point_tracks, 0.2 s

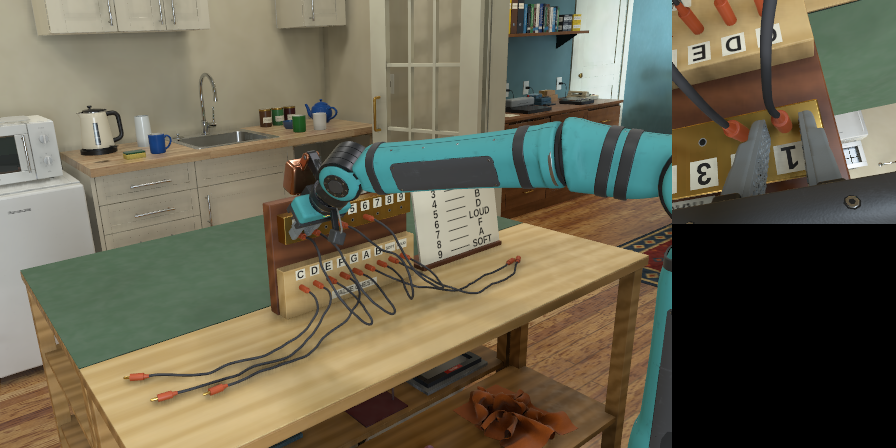R -71 15 1206, -41 48 78, -81 21 -55, 25. Base. Camera 568, -4 -95 -30
0: (323.2, 200.4, 1.112)
1: (309.5, 227.8, 1.218)
2: (291.3, 232.5, 1.194)
base: (0.000, 0.000, 0.000)

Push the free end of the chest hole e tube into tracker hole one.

0: (323.8, 199.6, 1.109)
1: (310.4, 226.9, 1.215)
2: (291.3, 231.9, 1.190)
